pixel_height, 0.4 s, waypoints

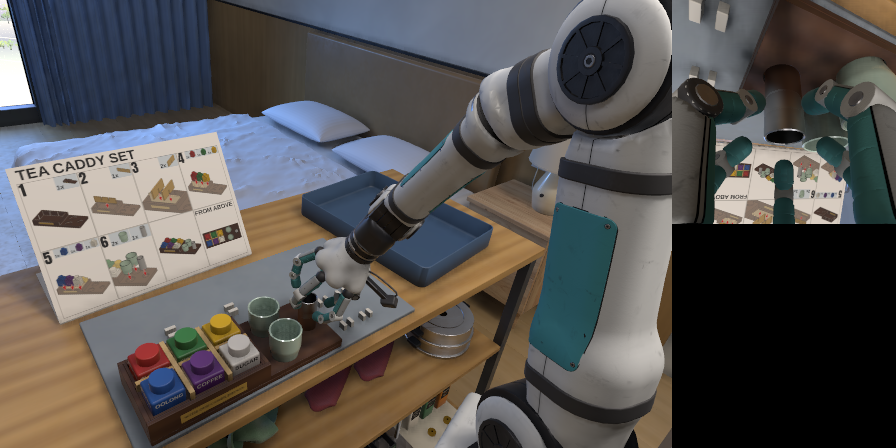R 1 550 663, -47 86 20, -88 -44 -21, 58, tips 0 -37 146, 34 -11 147, 22 30 146, -22 30 146, -35 -11 147. Camera 651, 4 51 86, 100 -8 0

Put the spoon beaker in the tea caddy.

R316272158500500500512t500492500i508497500m504506500r496506500l493497500
